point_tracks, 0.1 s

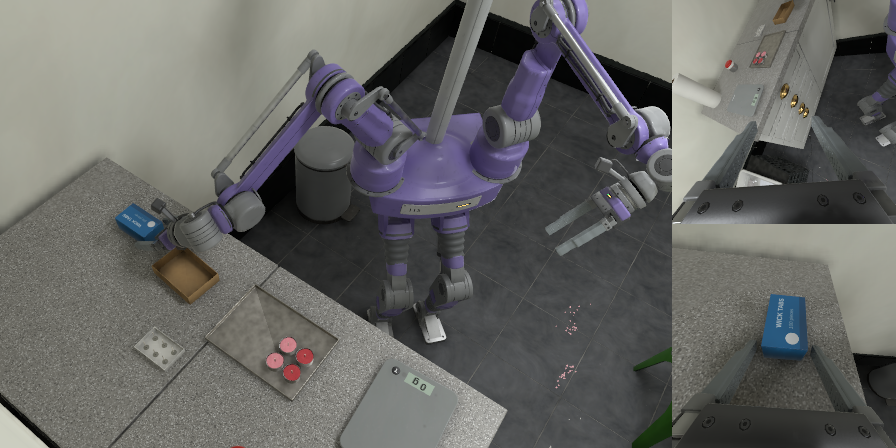R -442 22 1416, -66 3 75, 57 -63 52, 80. L 452 30 1195, -75 55 35, 10 -44 89, 80. Camera 1172, 4 -62 -79
0: (175.2, 231.3, 1.326)
1: (137.3, 245.5, 1.390)
2: (167.6, 219.1, 1.443)
10: (610.2, 204.5, 1.153)
11: (550.5, 226.7, 1.240)
12: (562.3, 249.4, 1.150)

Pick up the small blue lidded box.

0: (174.4, 232.2, 1.333)
1: (136.8, 246.3, 1.397)
2: (167.0, 220.0, 1.450)
